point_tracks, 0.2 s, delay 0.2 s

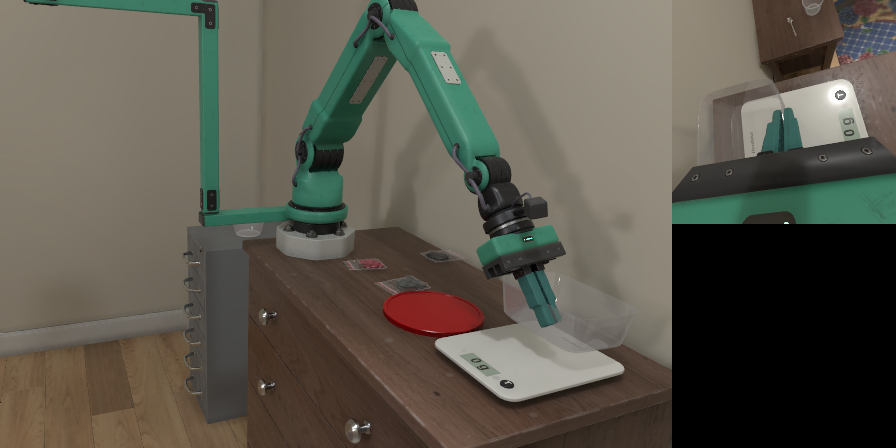R 291 127 787, 31 91 -29, -90 17 -41, 3. Camera 408, 5 -96 -27
0: (512.8, 235.6, 0.822)
1: (553.7, 313.5, 0.792)
2: (541.3, 317.5, 0.782)

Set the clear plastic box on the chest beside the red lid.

0: (485.0, 215.5, 0.923)
1: (522.2, 282.9, 0.899)
2: (513.5, 286.2, 0.889)
